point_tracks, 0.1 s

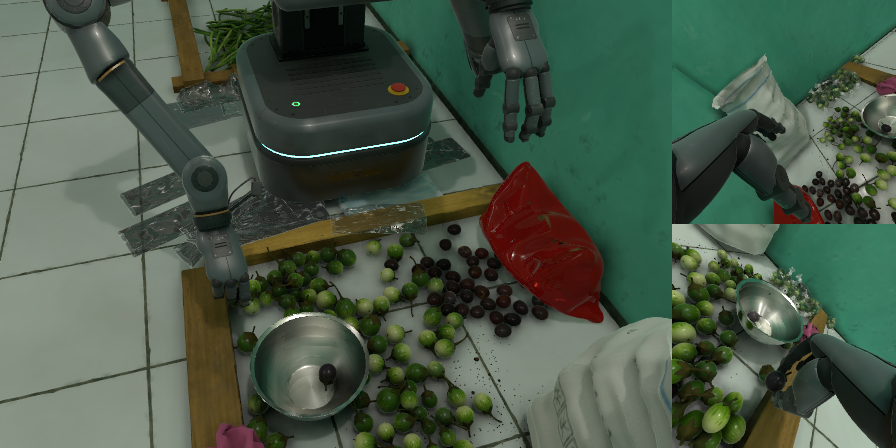R -184 127 975, -8 71 69, 36 67 -65, 11, tips 16 29 123, 25 67 124, 6 45 63, -13 42 57. L 240 -169 794, -1 71 70, -28 -68 68, 96, tips 17 13 122, 29 -106 123, 6 -107 125, -18 -107 121. Camera 883, 1 -71 -70
0: (230.5, 247.9, 0.891)
1: (231.9, 286.7, 0.985)
2: (235.9, 299.4, 0.965)
3: (0.016, 0.029, 0.123)
4: (0.025, 0.067, 0.124)
5: (0.006, 0.045, 0.063)
6: (-0.013, 0.042, 0.057)
10: (517.3, 31.0, 0.710)
11: (479.0, 89.1, 0.834)
12: (516.9, 130.9, 0.754)
13: (0.017, 0.013, 0.122)
14: (0.029, -0.106, 0.123)
15: (0.006, -0.107, 0.125)
16: (-0.018, -0.107, 0.121)

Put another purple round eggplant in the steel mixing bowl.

0: (241.3, 251.0, 0.866)
1: (243.8, 292.6, 0.956)
2: (246.4, 301.2, 0.943)
3: (0.018, 0.037, 0.121)
4: (0.024, 0.058, 0.122)
10: (517.3, 31.0, 0.710)
11: (478.9, 89.1, 0.834)
12: (516.8, 130.9, 0.755)
